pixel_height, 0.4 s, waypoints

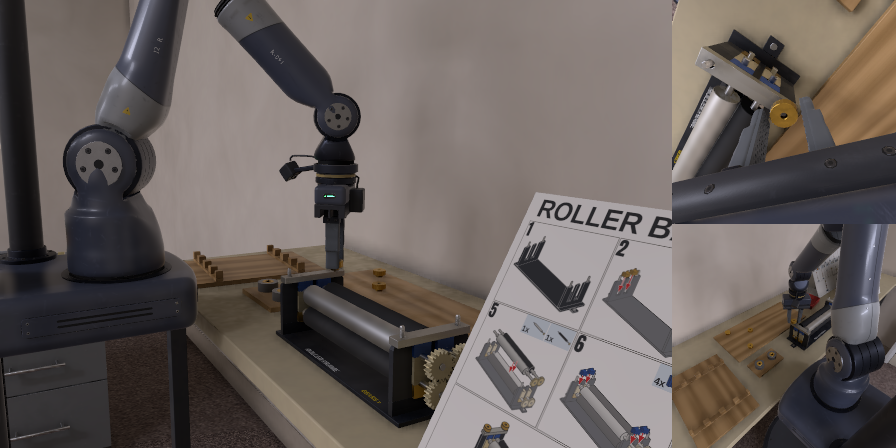R -1 219 948, -1 100 0, 16 1 99, 34. Base. Camera 337, 0 17 99, 100 0 0

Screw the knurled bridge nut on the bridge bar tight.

R334257117500505500482 B500500500
